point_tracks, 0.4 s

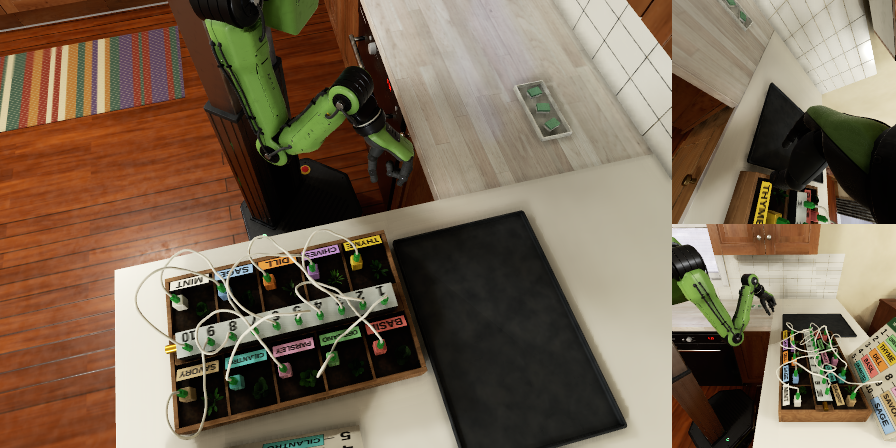R 112 -98 946, -11 74 67, 99 13 1, 25, tips 15 19 124, 15 75 125, 7 44 74, -10 41 67. Base. Camera 1934, -2 -43 -90
0: (398.0, 128.8, 0.866)
1: (376.4, 176.3, 0.946)
2: (397.2, 179.1, 0.947)
3: (0.015, 0.019, 0.124)
4: (0.015, 0.075, 0.125)
5: (0.007, 0.044, 0.074)
6: (-0.010, 0.041, 0.067)
base: (0.000, 0.000, 0.000)

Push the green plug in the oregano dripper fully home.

0: (406.0, 139.0, 0.853)
1: (383.7, 186.6, 0.931)
2: (401.2, 189.8, 0.931)
3: (0.015, 0.024, 0.124)
4: (0.015, 0.070, 0.125)
